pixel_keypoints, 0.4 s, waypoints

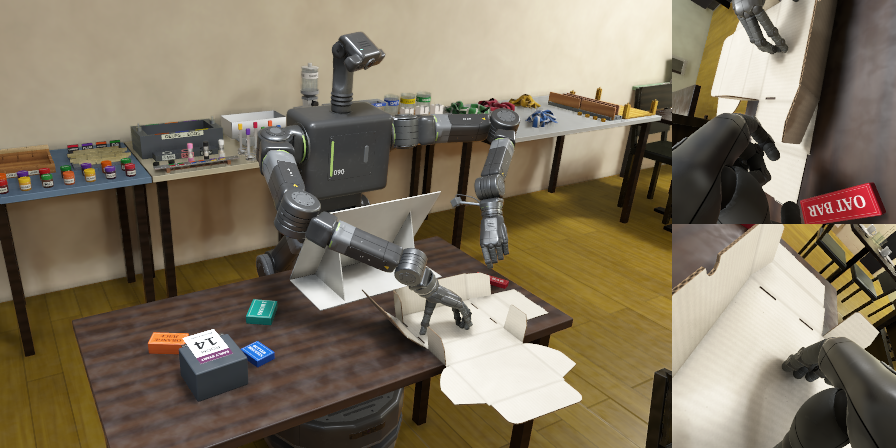R 277 265 1587, 3 93 35, 93 -15 33, 94, tips 14 -11 123, 21 98 126, 4 98 124, -12 102 122, -28 101 104. L 455 114 1780, 26 87 42, 28 -48 83, 27, tips 16 -18 106, 16 -76 108, 7 -44 74, -10 -40 66, -22 -39 60. Base. Camera 885, 3 -92 -40

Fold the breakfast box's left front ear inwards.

R606596506584664507620652506t502505502i500502499m501502501r500500500l500500500 L639528515646575512645584516t500500500i499500500m500500501r500499501l500500500 B500500500
